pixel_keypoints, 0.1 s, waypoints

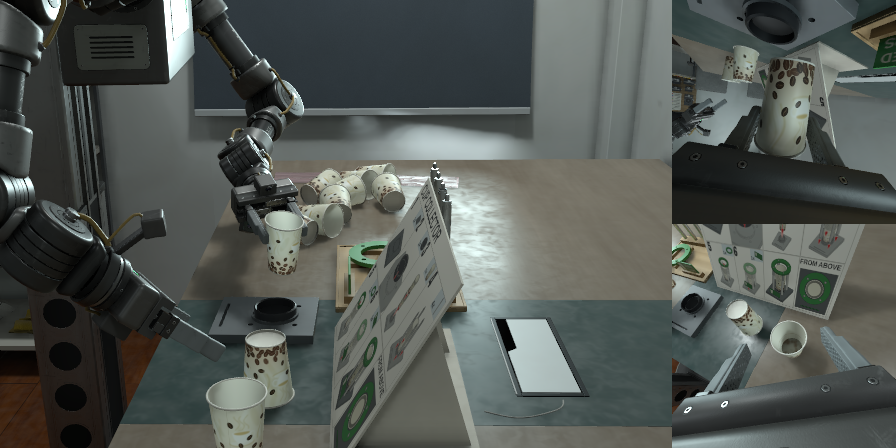R -166 128 976, 64 51 58, 53 25 -81, 92. L -90 13 1417, 40 58 -71, 91 -19 36, 59. Base. Camera 625, -1 -94 -33

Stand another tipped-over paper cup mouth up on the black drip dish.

R278591499341637499378688499 L410496486456537481416552480 B500500500
